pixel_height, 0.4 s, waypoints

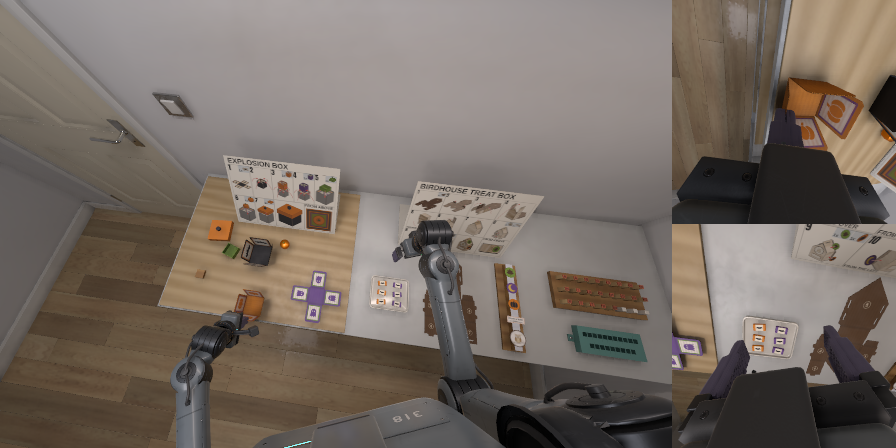R 247 787 198, 0 100 0, 98 0 20, 94. L -322 907 -7, 4 97 24, 14 -24 96, 0. Base. Camera 989, 0 93 36, 100 0 0

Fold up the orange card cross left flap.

R409253202 L245310081449500508500 B500500500
